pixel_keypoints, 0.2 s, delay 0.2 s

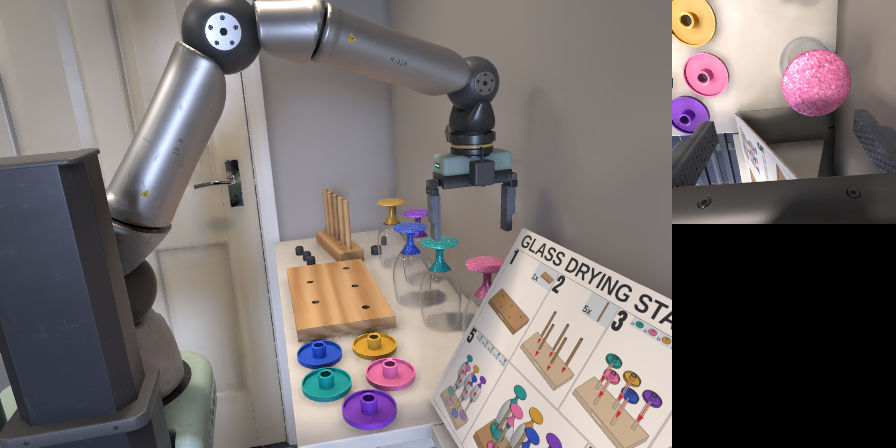R 218 5 779, 8 96 28, 98 -12 15, 110. Base. Camera 489, -8 -96 -28

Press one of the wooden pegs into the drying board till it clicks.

R633393503595511502669496502 B578498500
